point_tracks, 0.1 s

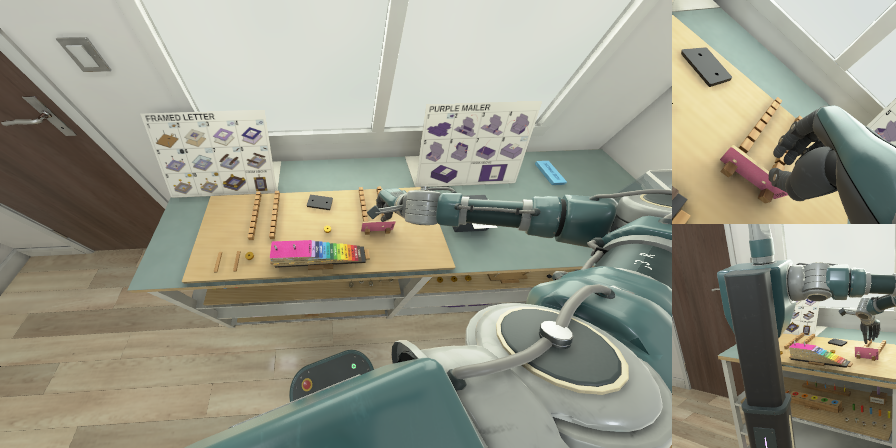R 147 -30 709, -5 49 87, -17 -86 47, 12, tips 15 34 125, 21 61 125, 4 60 125, -13 61 122, -27 63 109. Base. Head -18 56. Camera 1466, 0 -56 -83
0: (391.6, 190.3, 0.604)
1: (382.8, 217.8, 0.702)
2: (380.0, 209.4, 0.717)
3: (0.015, 0.034, 0.125)
4: (0.021, 0.061, 0.125)
5: (0.004, 0.060, 0.125)
6: (-0.013, 0.061, 0.122)
7: (-0.027, 0.063, 0.109)
base: (0.000, 0.000, 0.000)
head: (-0.319, 0.977)

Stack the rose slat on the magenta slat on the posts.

0: (393.3, 194.3, 0.616)
1: (384.2, 219.8, 0.716)
2: (381.6, 211.3, 0.730)
